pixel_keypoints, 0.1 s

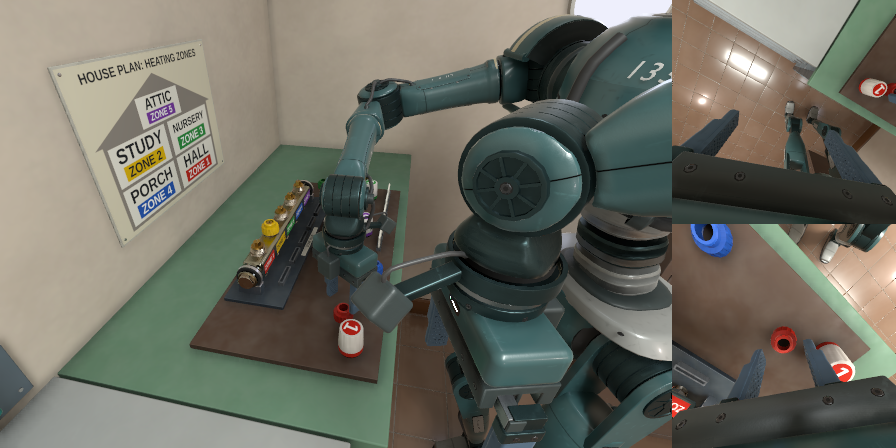R 13 134 636, 0 84 55, 68 40 -62, 49. L 106 144 301, 0 84 54, -7 -54 84, 110. Base. Camera 520, 0 -84 -54

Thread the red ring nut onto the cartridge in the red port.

R507533506493597505520628505 B500500500
